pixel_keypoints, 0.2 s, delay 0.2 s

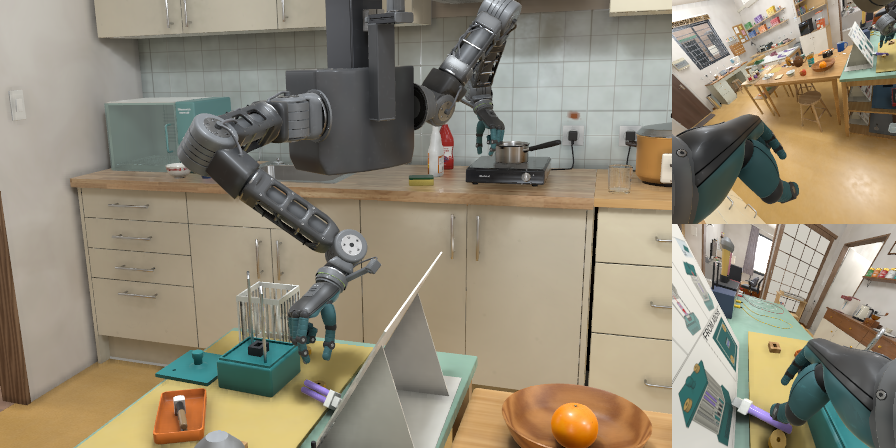R -37 246 1322, 7 99 -8, -77 0 -64, 19, tips 15 23 124, 15 70 126, 6 44 74, -10 41 66. L 480 -234 2255, -12 98 15, -47 -19 86, 23, tips 15 -20 124, 15 -73 125, 7 -43 74, -10 -40 66. Base. Camera 644, -3 -97 -23

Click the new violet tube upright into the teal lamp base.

R475620505487712505471717505i500500500m500500500r500500500 L653334500642389502653391498t500500500i500500499m500500500r499500500 B500500500
